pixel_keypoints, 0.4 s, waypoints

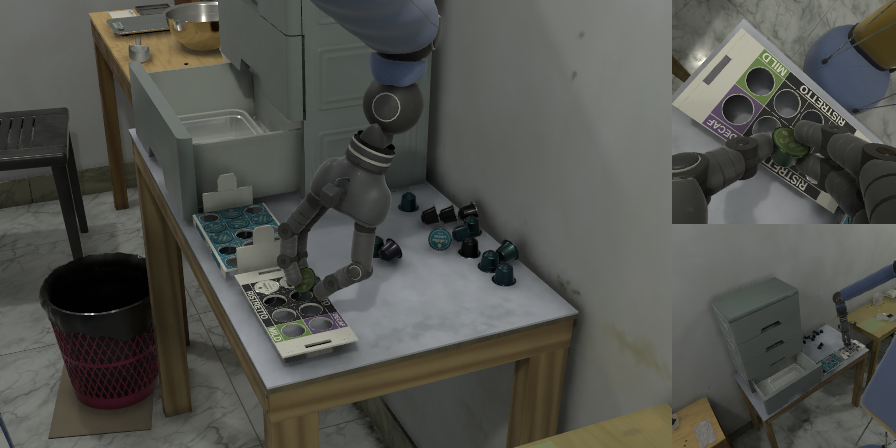R -32 73 1239, -39 85 35, -78 -51 35, 18, tips 0 -21 176, 15 18 177, -15 22 178. Base. Camera 695, 0 -89 -46

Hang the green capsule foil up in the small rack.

R507510459460627452452610454t500504499i500500499m500493498 B500500499
